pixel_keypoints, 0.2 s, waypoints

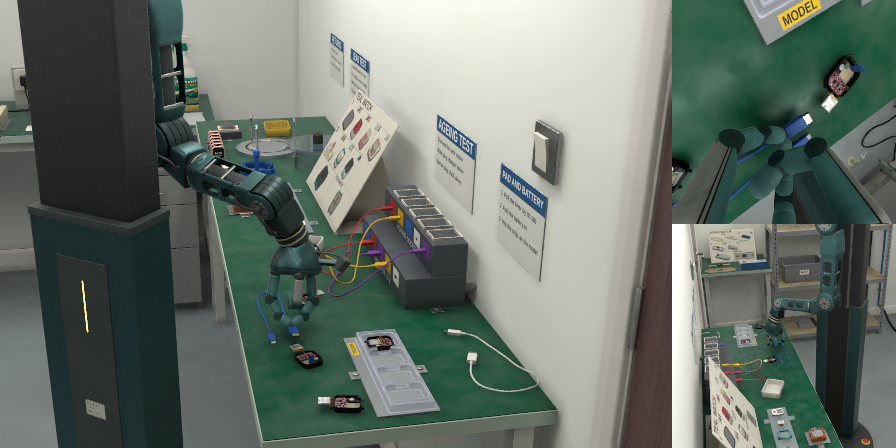R -82 186 1648, -7 100 2, -73 -3 -68, 7, tips 0 -7 146, -18 -11 98, -6 3 147. Base. Camera 775, 1 -94 -35

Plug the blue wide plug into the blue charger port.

R461538497460634496451634498t500509495i500500501m515492489 B499500500
